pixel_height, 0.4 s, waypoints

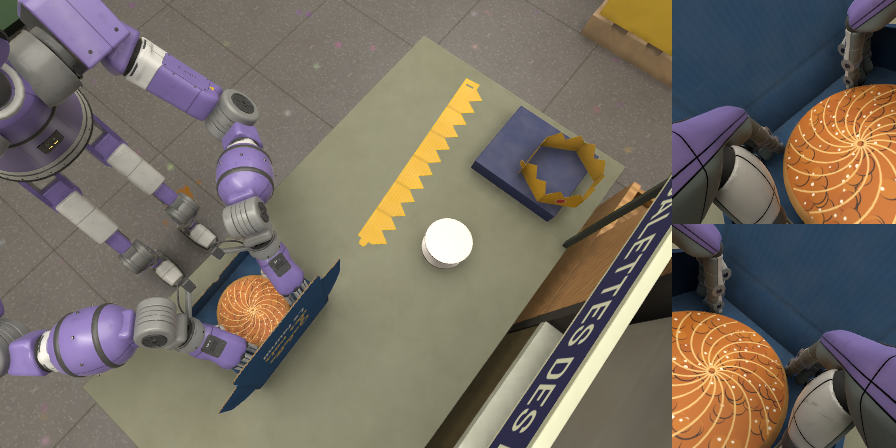R -214 998 74, 1 100 6, 90 1 -44, 96, tips 15 -9 124, 21 103 125, 4 103 125, -12 103 122. L -122 999 194, -5 100 -3, -67 -1 74, 96, tips 16 9 124, 21 -102 125, 4 -104 125, -12 -104 122. Base. Camera 1018, 0 95 32, 100 0 0

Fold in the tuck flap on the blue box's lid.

R237344020500499501500t500500500i500500500m500500500r500501500 L283287020500501499500t500501500i500499500r500500500
